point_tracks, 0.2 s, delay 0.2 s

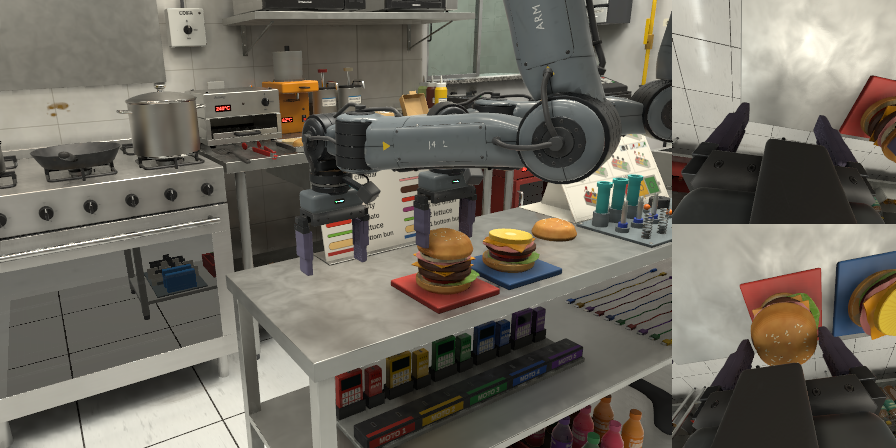R 203 21 1003, 3 95 30, 87 -17 46, 94. L -3 60 902, 3 95 30, 86 -18 47, 94. Base. Camera 1246, -3 -95 -30
0: (445.5, 171.1, 0.967)
1: (419.3, 239.7, 0.976)
2: (466.4, 228.6, 1.029)
10: (330.5, 189.5, 0.865)
11: (361.4, 251.7, 0.928)
12: (302.9, 266.0, 0.875)
base: (0.000, 0.000, 0.000)

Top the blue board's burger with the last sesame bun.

0: (445.9, 163.1, 0.962)
1: (419.6, 232.1, 0.972)
2: (466.8, 221.2, 1.025)
10: (330.4, 189.4, 0.865)
11: (361.4, 251.7, 0.928)
12: (302.9, 266.0, 0.875)
